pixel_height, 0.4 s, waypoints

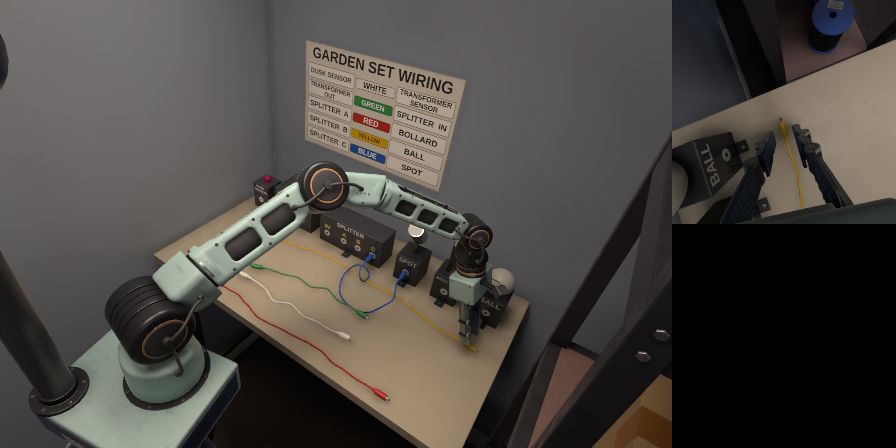R 376 799 641, 19 97 -17, -68 0 -73, 32. Base. Camera 857, 3 60 80, 100 -6 0

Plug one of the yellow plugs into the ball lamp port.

R467340024499496500500 B500500500
